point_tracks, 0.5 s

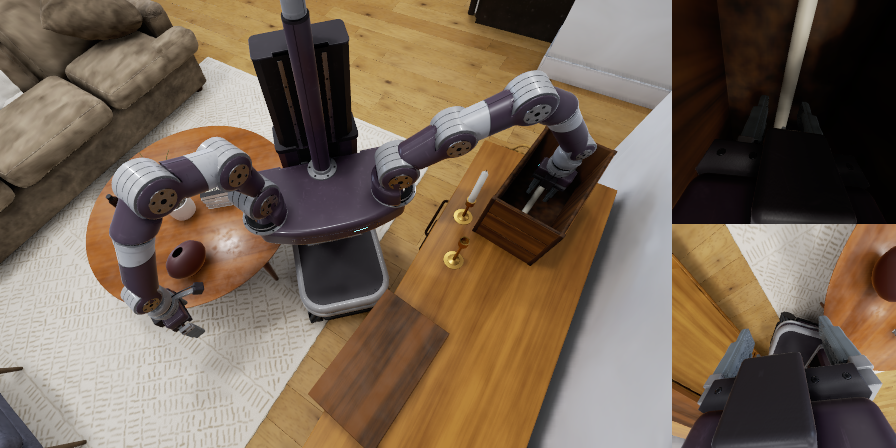R -408 262 920, 8 47 88, -65 -65 40, 94. L 647 -100 1053, 9 47 88, -76 -54 37, 43. Camera 974, -9 -47 -88
0: (166.0, 306.3, 0.815)
1: (198.5, 333.1, 0.897)
2: (179.3, 301.9, 0.943)
10: (556.9, 168.5, 0.948)
11: (528.6, 186.8, 1.064)
12: (548.0, 196.7, 1.041)

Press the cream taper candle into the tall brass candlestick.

0: (166.0, 306.3, 0.815)
1: (198.4, 333.1, 0.897)
2: (179.3, 301.9, 0.943)
10: (555.0, 171.3, 0.957)
11: (527.2, 189.1, 1.074)
12: (546.3, 199.0, 1.051)
